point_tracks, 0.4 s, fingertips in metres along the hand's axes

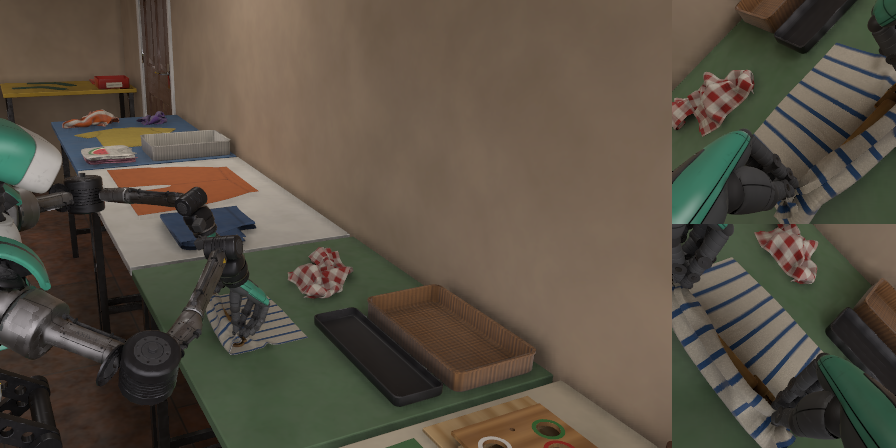R -215 230 1504, -26 94 21, 70 3 71, 0, tips 14 41 126, 21 52 126, 3 48 126, -13 47 121, -28 49 109. L -296 154 1682, -26 94 21, -93 -19 -30, 0, tips 14 -46 124, 22 -50 126, 5 -47 125, -12 -46 122, -28 -49 109. Base. Camera 768, 3 -94 -33
0: (250.2, 276.8, 1.479)
1: (234.1, 327.3, 1.497)
2: (241.4, 326.6, 1.511)
3 thumb: (0.014, 0.041, 0.126)
4 index: (0.021, 0.052, 0.126)
5 middle: (0.003, 0.048, 0.126)
6 ring: (-0.013, 0.047, 0.121)
7 little: (-0.028, 0.049, 0.109)
10: (226.7, 239.9, 1.657)
11: (211.6, 284.7, 1.679)
12: (219.6, 286.0, 1.685)
13 thumb: (0.014, -0.046, 0.124)
14 index: (0.022, -0.050, 0.126)
15 middle: (0.005, -0.047, 0.125)
16 ring: (-0.012, -0.046, 0.122)
17 little: (-0.028, -0.049, 0.109)
base: (0.000, 0.000, 0.000)

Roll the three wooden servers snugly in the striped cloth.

0: (255.1, 276.0, 1.484)
1: (239.0, 326.4, 1.503)
2: (246.2, 325.7, 1.517)
3 thumb: (0.019, 0.073, 0.112)
4 index: (0.019, 0.033, 0.118)
5 middle: (0.005, 0.040, 0.121)
7 little: (-0.028, 0.050, 0.109)
10: (227.6, 239.9, 1.658)
11: (212.6, 284.6, 1.680)
12: (220.6, 285.9, 1.686)
13 thumb: (0.018, -0.072, 0.112)
14 index: (0.019, -0.033, 0.118)
15 middle: (0.005, -0.040, 0.121)
